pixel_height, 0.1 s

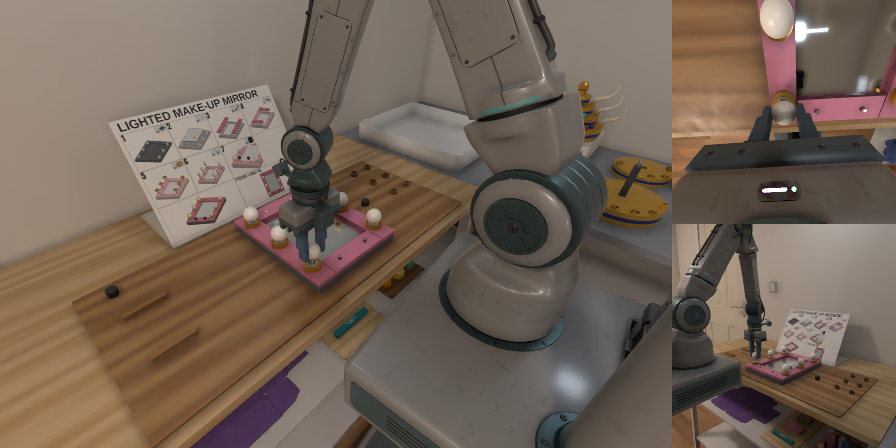R -47 451 531, -1 100 0, 68 1 73, 34. Base. Camera 534, 0 59 81, 100 0 0

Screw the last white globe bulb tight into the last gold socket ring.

R311251078500500500497
